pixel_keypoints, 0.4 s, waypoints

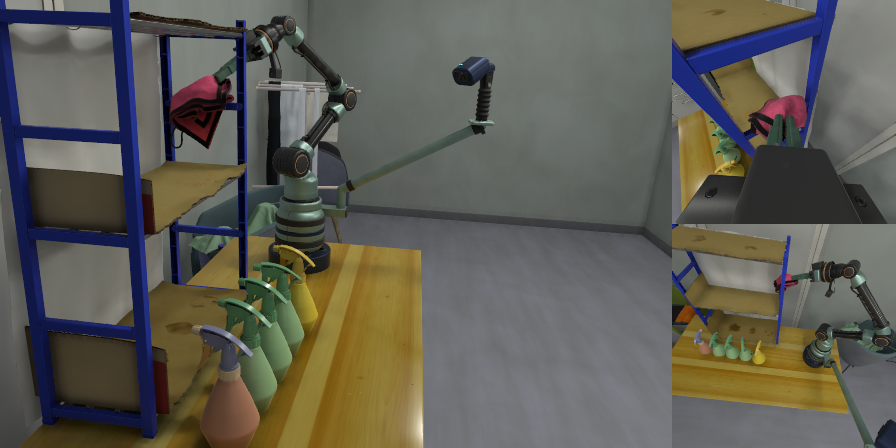R -258 -322 1196, -56 66 -50, -72 -10 68, 4. Camera 570, 4 -95 -30

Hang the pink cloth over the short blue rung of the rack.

R414227484380261479375262474
